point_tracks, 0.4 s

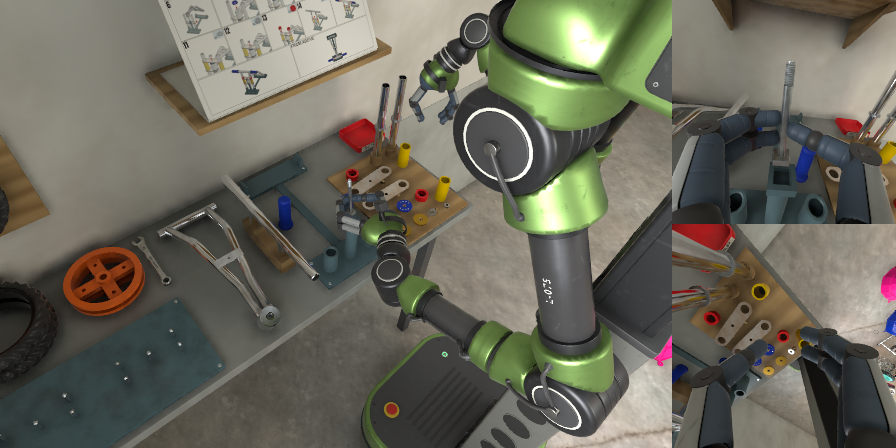R 241 -271 1215, 0 64 77, 100 -2 1, 36, tips 0 -27 145, 12 26 146, -12 26 146. L 24 -56 1045, -62 -57 53, 78 -49 39, 4, tips 0 11 129, 12 -10 130, -12 -10 130. Base. Camera 960, 4 -64 -77
0: (438.9, 73.2, 1.122)
1: (419.9, 115.3, 1.214)
2: (442.0, 115.0, 1.215)
3: (0.000, -0.027, 0.145)
4: (0.012, 0.026, 0.146)
5: (-0.012, 0.026, 0.146)
10: (383.8, 229.1, 0.982)
11: (350.5, 194.3, 1.050)
12: (341.9, 199.6, 1.041)
13: (0.000, 0.011, 0.129)
14: (0.012, -0.010, 0.130)
15: (-0.012, -0.010, 0.130)
base: (0.000, 0.000, 0.000)

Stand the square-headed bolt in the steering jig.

0: (438.9, 73.2, 1.123)
1: (420.0, 115.3, 1.214)
2: (442.0, 115.0, 1.215)
4: (0.012, 0.025, 0.146)
10: (387.6, 237.8, 0.992)
11: (354.8, 200.1, 1.054)
12: (347.6, 204.1, 1.046)
13: (0.000, 0.007, 0.127)
14: (0.012, -0.008, 0.129)
15: (-0.012, -0.006, 0.128)
